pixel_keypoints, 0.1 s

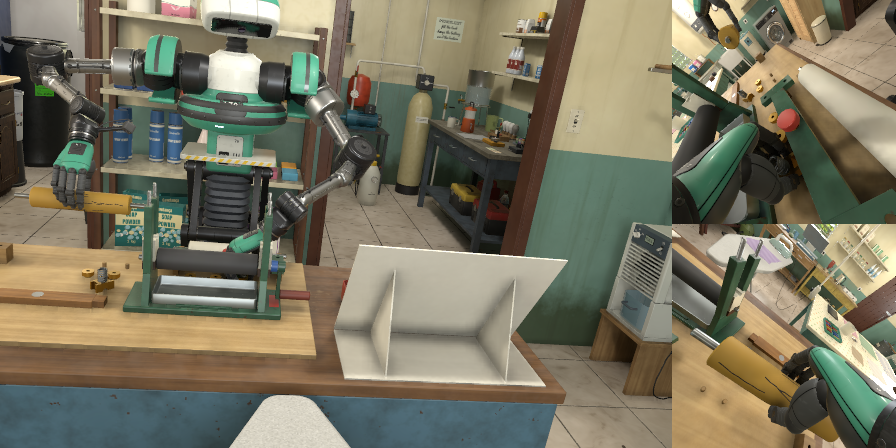R -601 -56 1359, -13 94 30, 12 32 -94, 41, tips 15 18 124, 21 74 125, 4 74 125, -12 74 122, -27 72 109. L -235 130 1430, -13 94 31, 99 8 15, 21, tips 19 -27 124, 21 -63 125, 4 -63 125, -13 -62 123, -27 -60 109. Base. Camera 630, 12 -94 -31

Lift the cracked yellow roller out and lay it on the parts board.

R247387500250458495244466505t500534490i500483496m500491497r501495499l501498500 L409512502411580501400579502t500499500i499500500m501500500r499501500l500500500 B500500500
